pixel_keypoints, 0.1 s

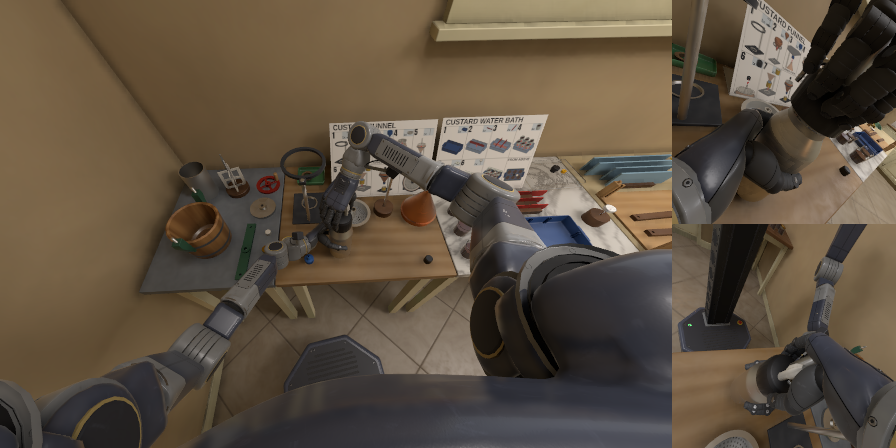R 18 -19 679, 0 55 84, -59 68 -44, 61, tips 15 11 125, 21 87 126, 4 88 125, -13 81 121, -28 81 109. L 30 46 775, 93 26 24, -9 84 -54, 65, tips 15 -6 124, 22 -85 125, 5 -87 125, -12 -90 121, -27 -90 109. Base. Head -13 57. Camera 768, 0 -55 -84

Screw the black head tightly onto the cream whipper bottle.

R506451504514483490495497517t505554480i499467494m500478496r501492499 L475505500507531505508506495t502446485i499526497m500515497r500510500l500505501 B500500500 E500499
